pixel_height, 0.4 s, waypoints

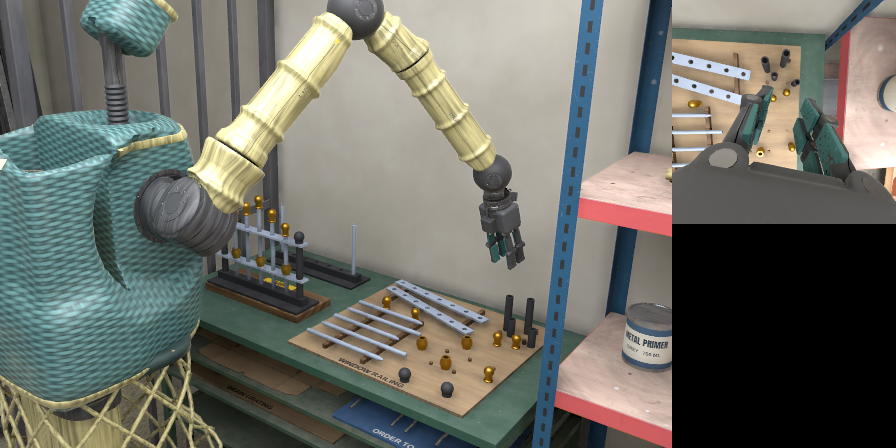R 418 648 1618, 27 94 19, 58 0 -82, 39. Base. Camera 915, 0 33 94, 100 0 0

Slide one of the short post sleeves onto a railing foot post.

R531303128521522462501 B500500500
